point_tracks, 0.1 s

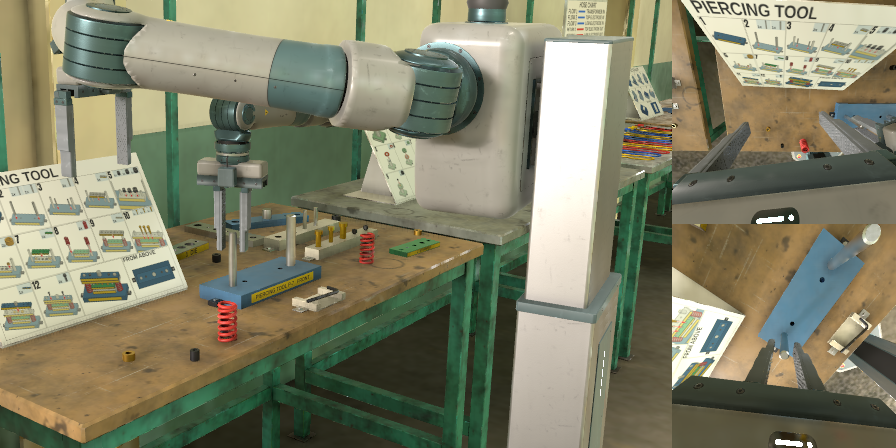R -202 39 1723, -3 97 24, 98 7 -17, 34. L -409 -104 1508, -2 97 24, 44 -21 87, 128. Base. Camera 579, 3 -97 -24
0: (231.7, 183.0, 1.695)
1: (218.3, 242.1, 1.728)
2: (245.0, 244.2, 1.718)
10: (93.6, 91.9, 1.479)
11: (124.7, 156.2, 1.572)
12: (65.9, 169.0, 1.443)
base: (0.000, 0.000, 0.000)

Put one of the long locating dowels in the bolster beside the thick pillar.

0: (232.5, 153.6, 1.683)
1: (219.0, 213.6, 1.716)
2: (245.9, 215.6, 1.707)
10: (93.7, 91.8, 1.478)
11: (124.8, 156.1, 1.572)
12: (66.0, 168.9, 1.443)
